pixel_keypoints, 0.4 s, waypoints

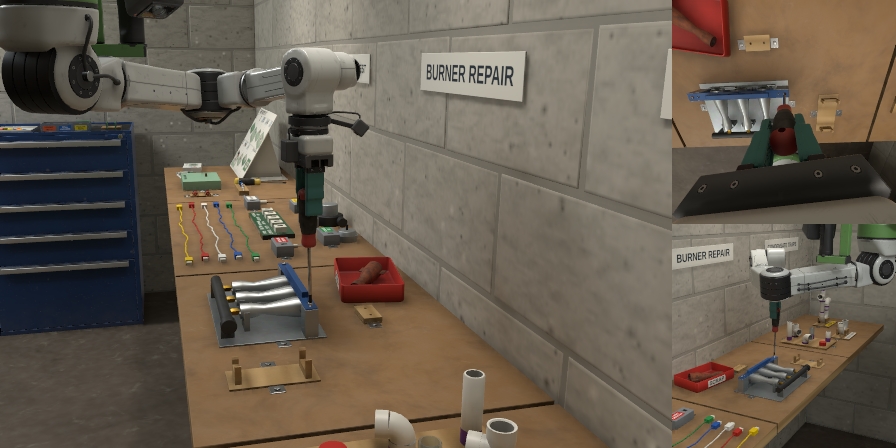R -45 -31 1162, -1 97 24, 39 22 -89, 31. Base. Camera 481, 1 -97 -23

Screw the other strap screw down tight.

R473367499468471481479472517 B500500500
